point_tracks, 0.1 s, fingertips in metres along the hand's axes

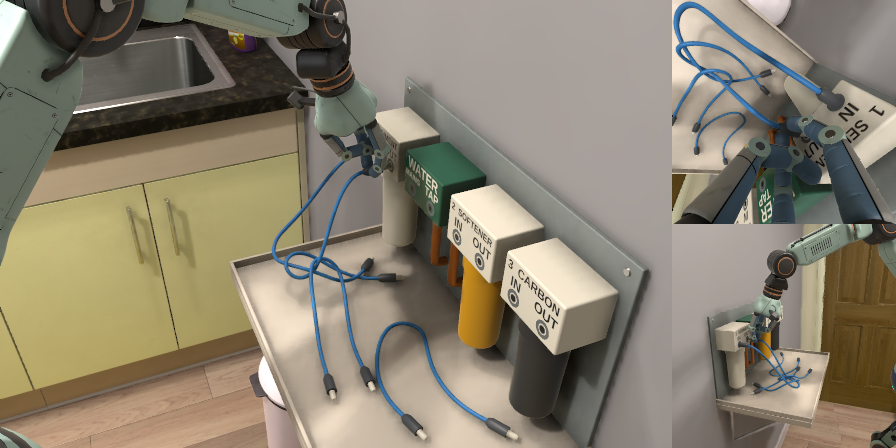R 47 -88 1008, 32 69 65, 86 -50 12, 20, tips 0 28 102, 12 5 148, -12 5 148. Camera 1564, -2 -82 -58
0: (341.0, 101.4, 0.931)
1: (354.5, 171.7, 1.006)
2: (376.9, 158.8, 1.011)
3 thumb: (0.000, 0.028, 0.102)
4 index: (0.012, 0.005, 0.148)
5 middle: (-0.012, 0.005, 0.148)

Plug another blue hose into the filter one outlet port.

0: (343.0, 101.1, 0.932)
1: (360.5, 168.9, 1.008)
2: (374.6, 160.7, 1.011)
4 index: (-0.003, 0.003, 0.141)
5 middle: (0.004, 0.002, 0.140)
